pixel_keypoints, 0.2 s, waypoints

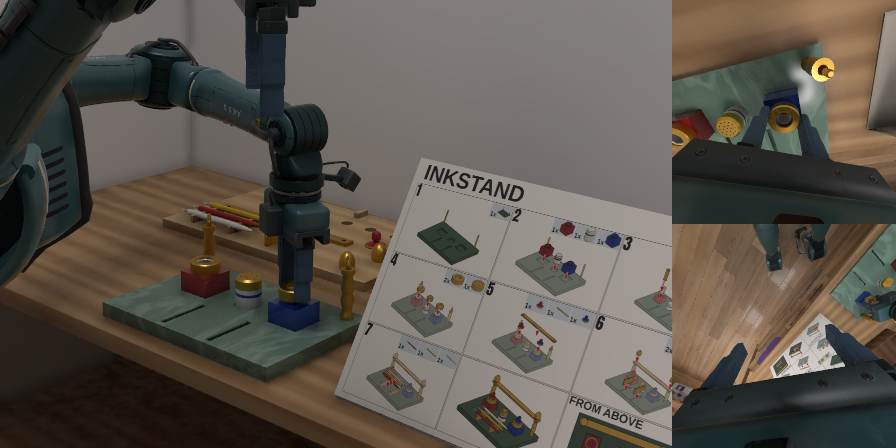R -67 -125 1034, -3 95 32, -17 -32 93, 110. L -54 81 1461, -3 95 32, 42 30 -86, 40. Base. Camera 613, 3 -95 -32

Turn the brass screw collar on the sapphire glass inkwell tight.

R429119500 L460462501450603501466582500 B500500500
